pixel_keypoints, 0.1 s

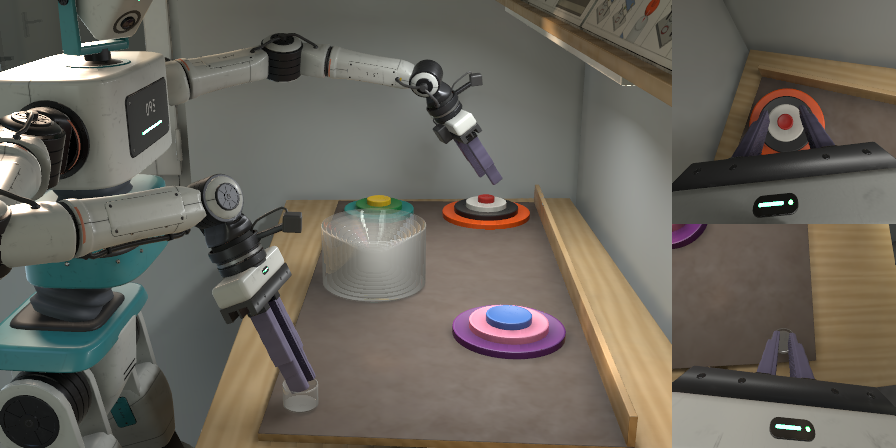R -47 202 1132, 42 89 17, -28 31 -91, 17. L 328 -109 1860, 56 73 40, 28 29 -91, 56. Base. Camera 603, -2 -95 -32

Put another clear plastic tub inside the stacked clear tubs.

R425589501470698503460719500 L622360500 B500500500
